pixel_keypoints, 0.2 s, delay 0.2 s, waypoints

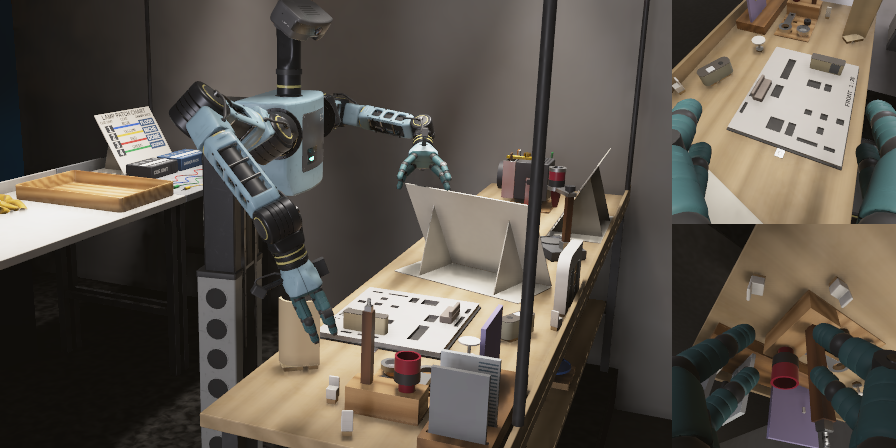R -30 191 1582, 34 90 28, -24 -21 95, 40, tips 19 -28 131, 19 28 131, -19 29 131, -19 -28 131. L 241 -118 2343, -6 72 -69, -100 -3 5, 112, tips 19 66 131, 19 -66 131, -19 -66 131, -19 66 131. Base. Camera 743, 2 -97 -25

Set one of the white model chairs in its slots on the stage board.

R457598483486693479485672483t500500500i500500500m500500500r500499500 L585391500 B500500500
